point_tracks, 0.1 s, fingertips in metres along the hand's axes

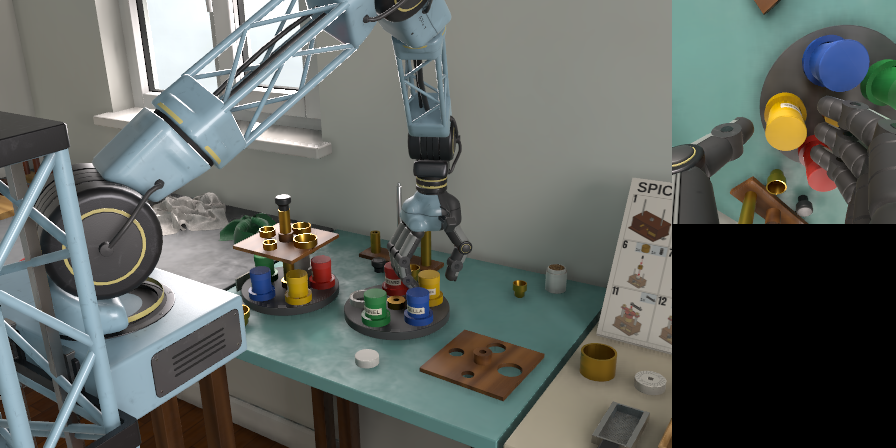R 189 98 1476, 3 93 36, -98 10 -19, 66, tips 0 -45 176, 30 43 178, 0 44 178, -30 43 178. Camera 713, -5 -93 -36
0: (430.0, 216.0, 1.433)
1: (449.4, 269.7, 1.484)
2: (408.6, 274.6, 1.468)
3 thumb: (0.000, -0.045, 0.176)
4 index: (0.030, 0.043, 0.178)
5 middle: (0.000, 0.044, 0.178)
6 ring: (-0.030, 0.043, 0.178)

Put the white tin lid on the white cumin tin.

0: (429.0, 208.5, 1.424)
1: (448.6, 262.8, 1.475)
2: (407.4, 267.5, 1.459)
3 thumb: (0.000, -0.046, 0.176)
